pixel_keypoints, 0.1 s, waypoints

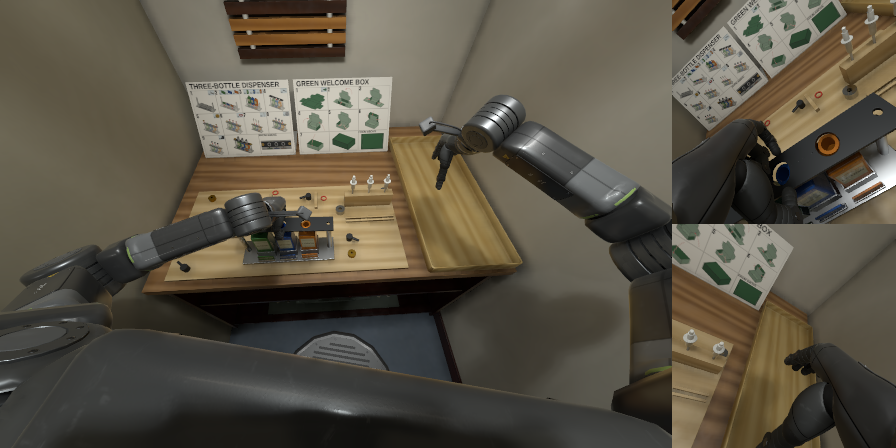R 278 -148 610, 0 57 82, 20 -81 56, 96, tips 15 -12 123, 21 106 124, 4 106 125, -13 107 122, -28 104 102. L -152 4 646, 1 56 83, 4 83 -56, 27, tips 16 -18 107, 16 -76 108, 7 -45 63, -10 -43 56, -22 -42 51. Base. Camera 690, 0 -57 -82

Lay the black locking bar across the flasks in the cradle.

R620357499t500500500 L437463512447509517447496503t500495499i501506498m500500500r500500500l500500500 B500501500
